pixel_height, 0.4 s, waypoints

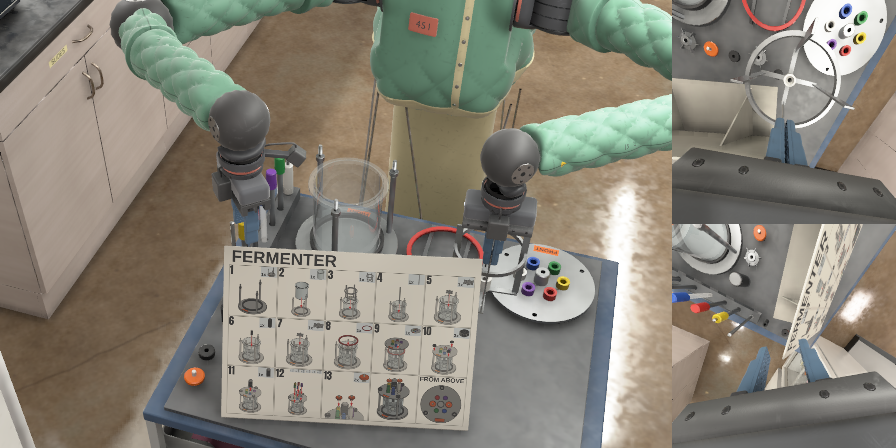R -121 988 1052, 0 100 0, 42 0 -91, 41. L 283 1053 1058, 0 100 -1, 98 0 -19, 2. Base. Camera 1304, 2 68 73, 100 -2 0

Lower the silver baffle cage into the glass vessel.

R244224316 L427191311500505500498 B500500500
